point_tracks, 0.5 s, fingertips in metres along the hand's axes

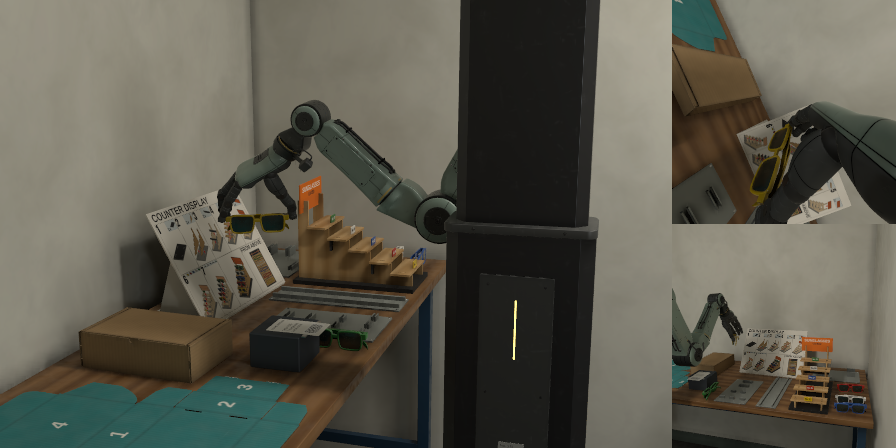R -175 -19 1916, 0 83 56, -100 2 -2, 115, tips 20 -20 143, 27 136 144, 5 127 148, -16 126 145. Base. Camera 656, -1 -98 -21
0: (253.8, 168.0, 1.849)
1: (287.1, 214.0, 1.918)
2: (226.5, 215.0, 1.915)
3 thumb: (0.020, -0.020, 0.143)
4 index: (0.027, 0.136, 0.144)
5 middle: (0.005, 0.127, 0.148)
6 ring: (-0.016, 0.126, 0.145)
base: (0.000, 0.000, 0.000)

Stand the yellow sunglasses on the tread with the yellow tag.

0: (253.3, 147.5, 1.839)
1: (286.8, 194.5, 1.908)
2: (225.9, 195.5, 1.905)
3 thumb: (0.020, -0.014, 0.144)
4 index: (0.026, 0.123, 0.149)
5 middle: (0.005, 0.128, 0.148)
